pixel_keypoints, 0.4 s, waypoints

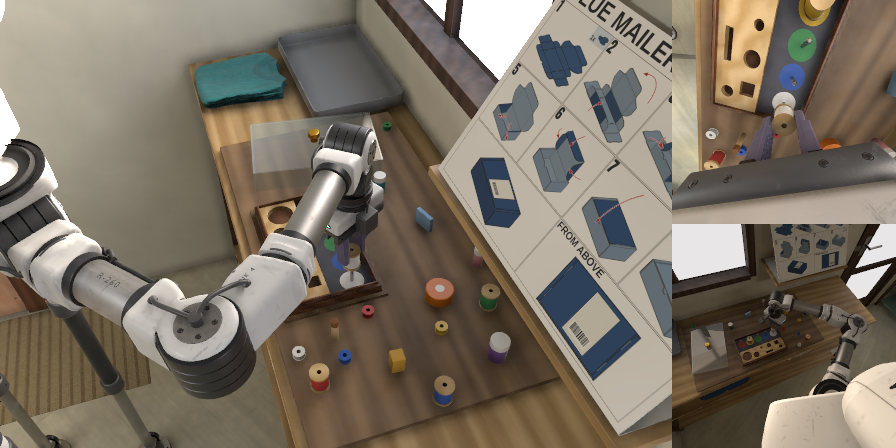R 26 46 1047, 3 70 71, 68 -54 50, 30. Base. Camera 877, -3 -70 -71

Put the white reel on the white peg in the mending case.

R513488526506571526523550522 B500500500
